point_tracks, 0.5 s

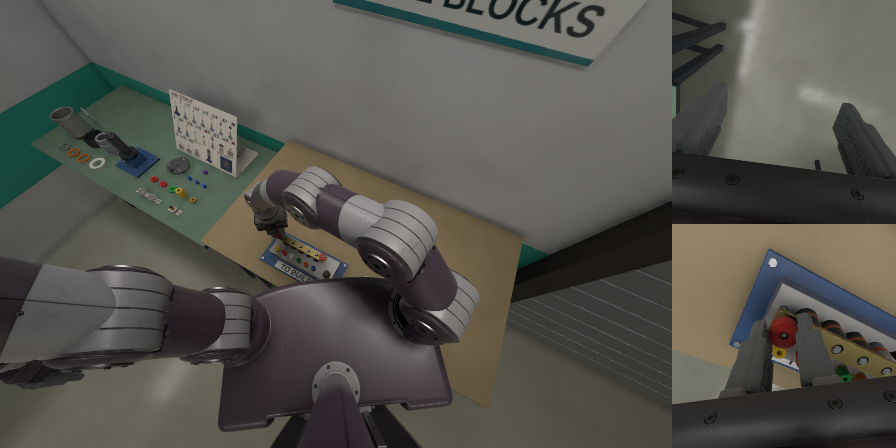R -203 30 841, 0 46 89, 99 -13 7, 25. L -491 249 488, 1 46 89, -37 83 -43, 94. Base. Camera 857, 0 -46 -89
0: (268.6, 214.7, 0.734)
1: (270.6, 232.3, 0.839)
2: (283.4, 230.6, 0.843)
10: (24.9, 345.0, 0.381)
11: (69.4, 376.5, 0.463)
12: (114.3, 317.7, 0.512)
base: (0.000, 0.000, 0.000)

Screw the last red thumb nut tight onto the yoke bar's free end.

0: (268.4, 215.2, 0.736)
1: (275.8, 229.8, 0.846)
2: (278.3, 234.3, 0.838)
10: (24.8, 344.8, 0.381)
11: (69.4, 376.4, 0.463)
12: (114.3, 317.6, 0.512)
